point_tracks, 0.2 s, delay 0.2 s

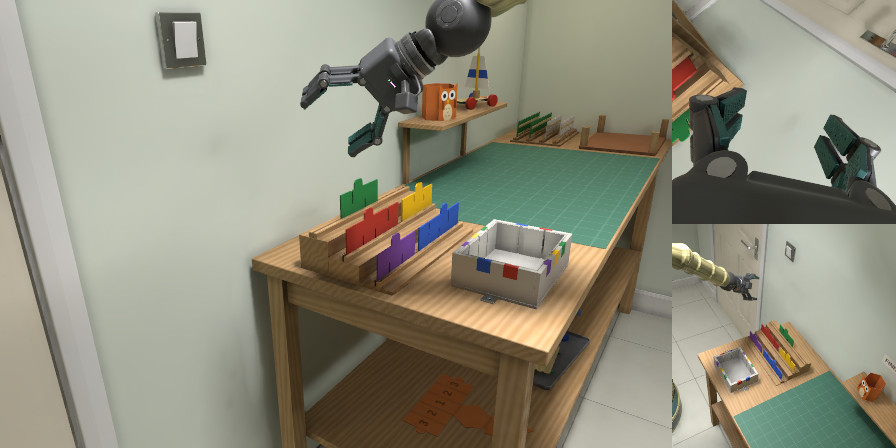R -8 -158 798, -75 49 44, -66 -59 -46, 96. Camera 441, -3 -93 -35
0: (391.6, 73.0, 0.744)
1: (354.0, 145.8, 0.824)
2: (304.0, 94.3, 0.771)

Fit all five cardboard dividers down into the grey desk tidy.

0: (402.4, 85.6, 0.834)
1: (364.0, 133.4, 0.934)
2: (331.1, 121.9, 0.855)
